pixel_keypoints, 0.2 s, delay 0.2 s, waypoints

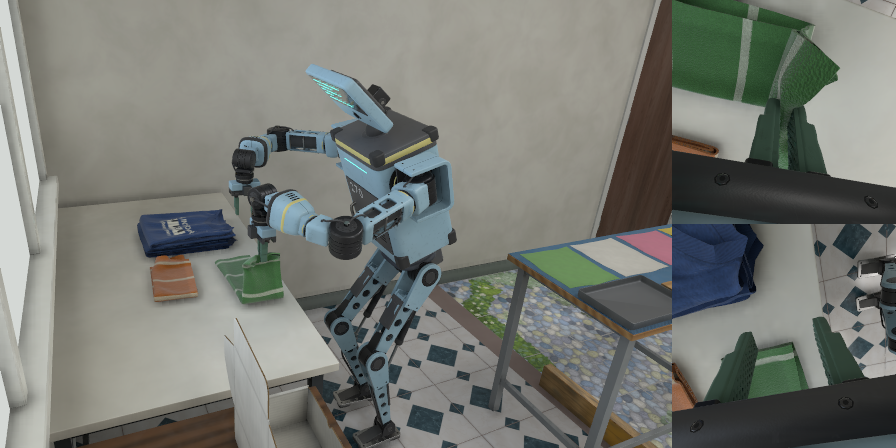R -351 -51 2078, -6 91 40, 91 -12 40, 49. L -235 106 1729, -6 91 40, 47 38 -80, 9. Base. Camera 1769, 6 -91 -40

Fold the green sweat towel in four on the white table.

R408435500400480500417477500 L426497500427549502426546498 B500469500
